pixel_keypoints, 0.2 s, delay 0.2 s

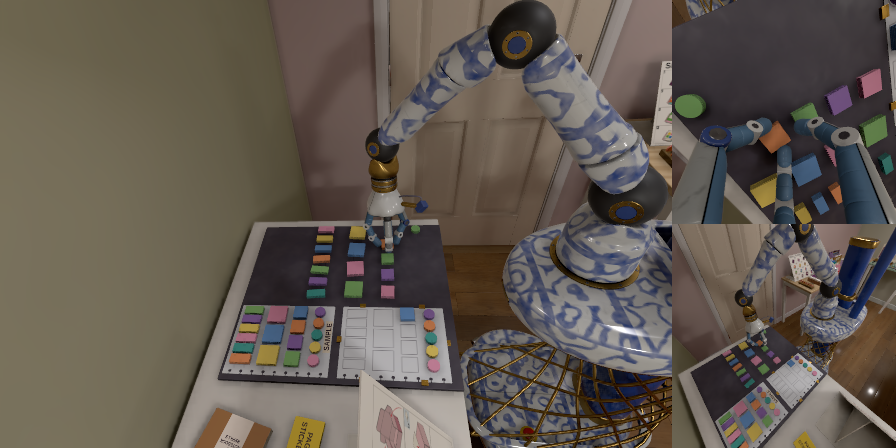R 128 48 942, 11 88 47, -87 31 -38, 31, tips 0 -25 146, 19 11 146, -21 13 146. Base. Camera 715, -11 -73 -68

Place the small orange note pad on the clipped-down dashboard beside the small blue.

R550465461559528462545536465t500502500i500500500m502498499 B500500500
